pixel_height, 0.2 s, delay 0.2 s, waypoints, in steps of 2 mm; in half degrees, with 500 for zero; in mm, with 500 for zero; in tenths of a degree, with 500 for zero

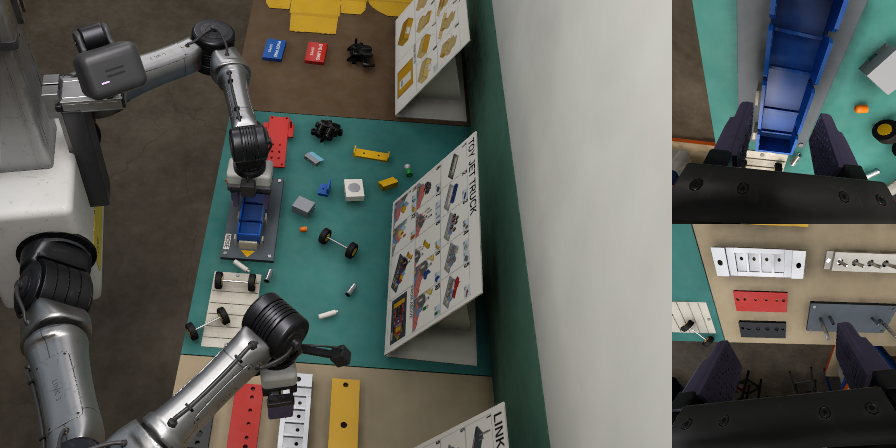R -39 1120 578, 0 100 0, 17 0 -99, 94. L -124 1305 1128, 0 100 0, 100 0 -5, 57. Base. Camera 2194, 4 78 63, 100 -5 0

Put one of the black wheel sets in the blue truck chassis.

R276382537 L241230449500500500537 B500500500
